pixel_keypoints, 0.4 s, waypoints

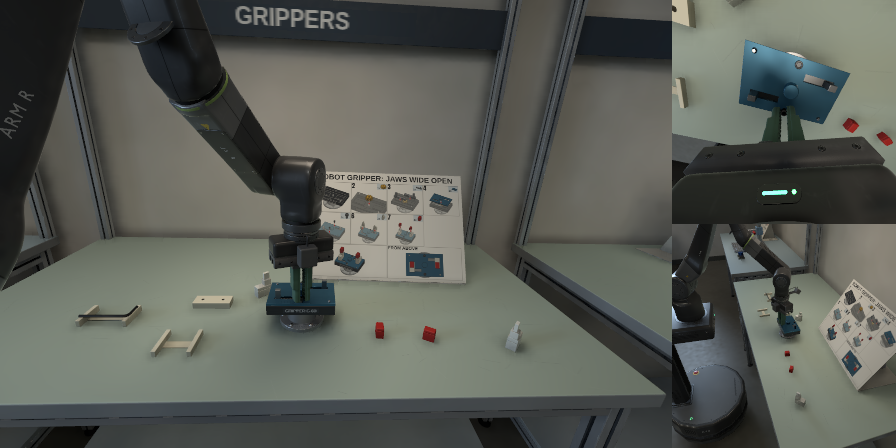R -67 136 586, -4 95 31, 91 -9 39, 8. Base. Camera 396, 4 -95 -32

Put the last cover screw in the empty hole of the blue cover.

R465516501453601513475603490 B500500500
